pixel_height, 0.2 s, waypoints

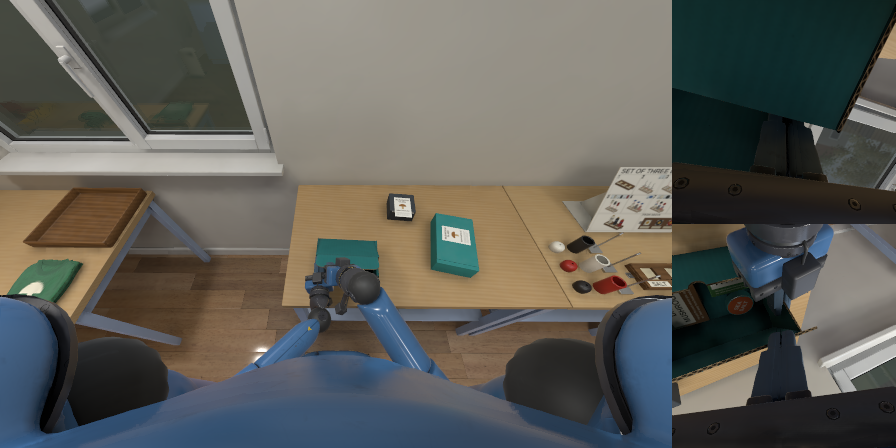R -18 679 303, -37 74 56, -93 -32 -19, 0. L -63 788 380, -4 13 99, -99 15 -6, 6. Base. Head 0 55. Camera 889, 0 82 57, 100 0 0

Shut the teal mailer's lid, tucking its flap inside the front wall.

R329268196506499501505 L319260102500500500498 B500500500
